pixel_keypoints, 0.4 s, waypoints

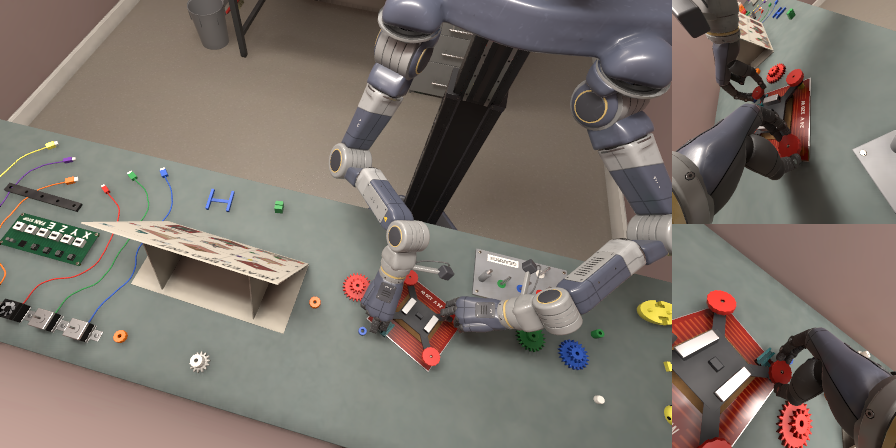R 111 219 878, -3 47 88, -39 81 -44, 33, tips 9 21 124, 25 67 125, 7 71 125, -10 43 56, -22 42 51. L 302 226 882, -4 47 88, 98 21 -7, 33, tips 22 -22 124, 23 -71 126, 5 -69 125, -10 -43 56, -22 -42 51. Base. Camera 921, 3 -47 -88

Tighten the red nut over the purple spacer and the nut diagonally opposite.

R552613499546629490542639508t519541483i496485495m498480492r500500500l500500500 L641615500630640499614630503t489461484i498523493m501517493r500500500l500500500 B500500500
